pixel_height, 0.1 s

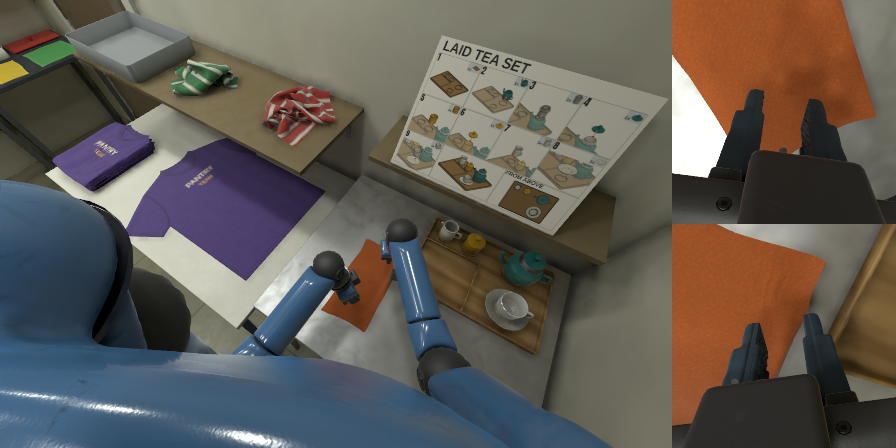R 191 818 391, 12 98 15, 99 -12 0, 30. L 47 819 274, 29 96 2, 41 -10 -91, 31. Base. Head 19 57. Camera 883, 0 84 54, 100 0 0

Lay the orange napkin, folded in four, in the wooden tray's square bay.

R393262063501482502500 L348287063503519499500 B500500500 E499500
